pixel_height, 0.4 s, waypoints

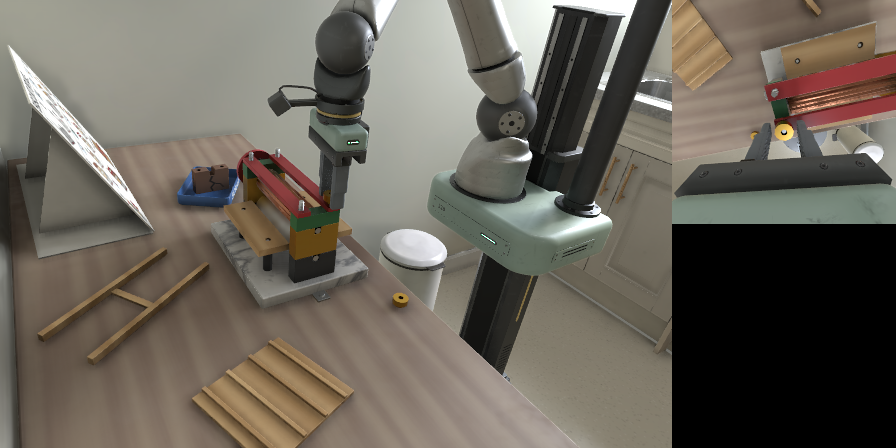R 21 339 671, 0 100 0, -38 0 92, 36. Base. Camera 506, 4 50 86, 100 -8 0

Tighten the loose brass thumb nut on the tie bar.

R331194167500469500500 B500501500
